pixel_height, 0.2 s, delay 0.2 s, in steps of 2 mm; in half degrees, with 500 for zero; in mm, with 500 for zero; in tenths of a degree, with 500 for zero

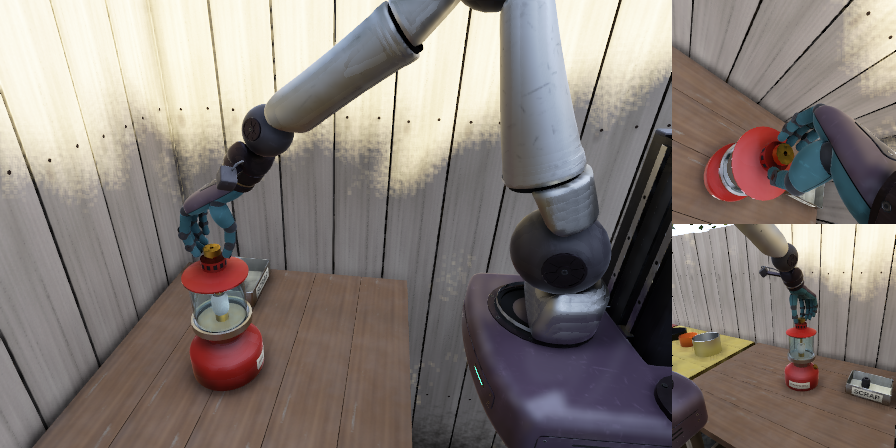R -211 363 601, 1 100 0, -99 1 16, 38, tips 15 21 124, 21 73 125, 4 73 125, -13 74 121, -28 76 109. Base. Camera 1457, 0 46 89, 100 -1 0

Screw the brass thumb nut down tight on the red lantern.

R211247548499417501501t500500500i500501500m500500500r500499500l500499500 B500500500
